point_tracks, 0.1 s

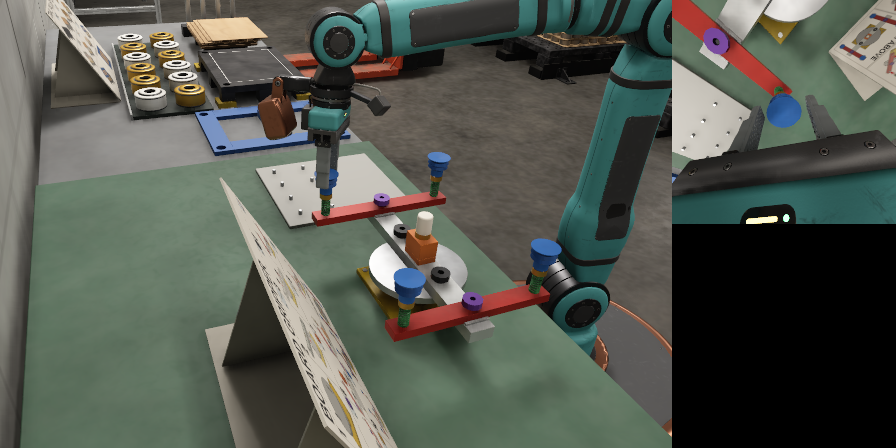R -15 -84 987, -6 90 44, -21 42 -88, 55. Base. Camera 632, 4 -84 -54
0: (329.9, 103.7, 0.934)
1: (330.9, 166.1, 1.020)
2: (320.9, 181.2, 0.954)
base: (0.000, 0.000, 0.000)

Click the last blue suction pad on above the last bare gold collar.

0: (330.2, 88.4, 0.919)
1: (331.4, 152.7, 1.006)
2: (321.3, 167.5, 0.939)
